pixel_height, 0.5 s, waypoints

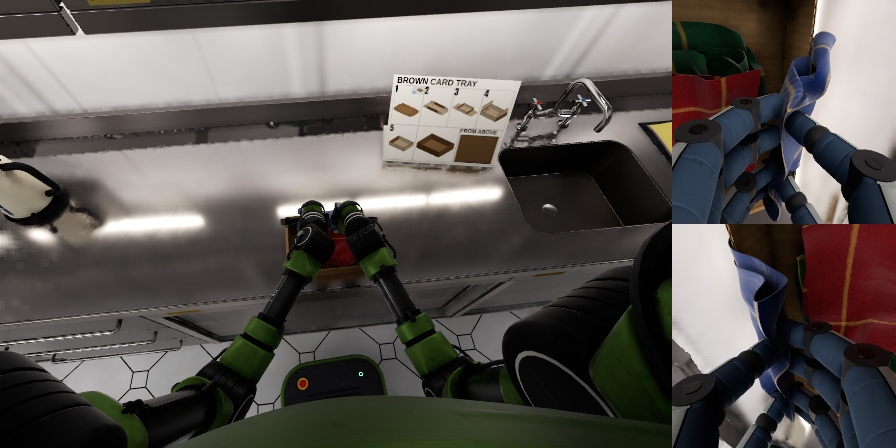R -5 809 460, -34 85 41, 1 44 -90, 0, tips 0 -8 146, 12 4 148, -12 5 148. L -67 798 455, -6 90 44, -7 -44 89, 0, tips 0 9 147, 12 -8 149, -12 -7 148. Base. Camera 917, 0 88 48, 100 0 0

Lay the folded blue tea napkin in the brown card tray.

R332233093510502493500t500514494i500489495m500488494 L311234099510502493500t500484493i500515493m500511495 B500500500
